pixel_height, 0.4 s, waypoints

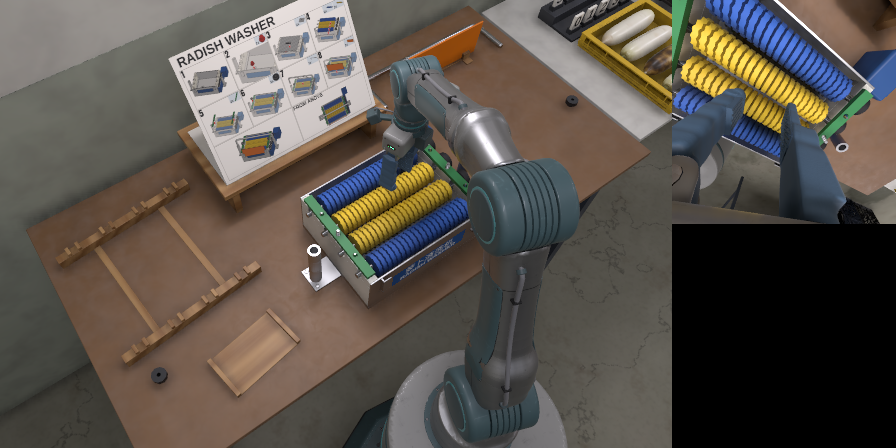R 142 967 726, 1 100 1, 60 -1 80, 48. Base. Camera 1172, 0 86 52, 100 0 0

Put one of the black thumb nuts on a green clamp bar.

R342201196498454501500 B500500500
